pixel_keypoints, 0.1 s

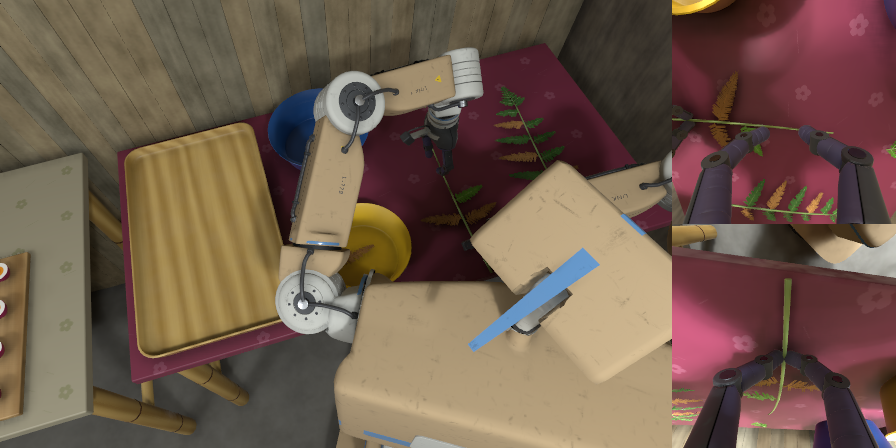R 312 37 1024, -10 10 99, -93 33 -12, 0, tips 0 -8 145, 0 8 146. L 221 -141 1026, 9 45 89, -40 -80 44, 31, tips 0 24 146, 0 -23 147. Base. Camera 949, -6 -48 -88

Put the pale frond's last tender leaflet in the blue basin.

Rt500512494i500481490 L622375506610414503621436505t500500500i500501500 B500500500
